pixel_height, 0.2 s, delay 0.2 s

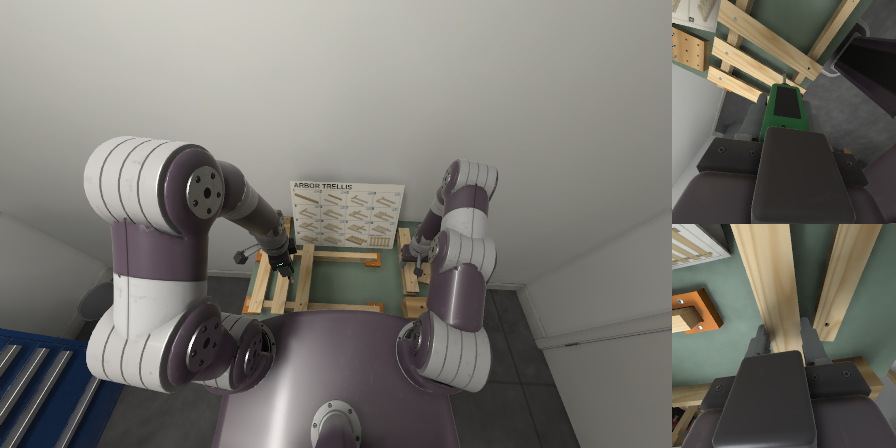R 289 851 383, 0 100 0, 100 0 -4, 44. L -152 638 287, -1 100 1, 29 1 -96, 46. Base. Camera 905, 0 83 56, 100 0 0

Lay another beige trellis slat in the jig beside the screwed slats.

R408264054500500500490 L291284254499500499490 B500500500
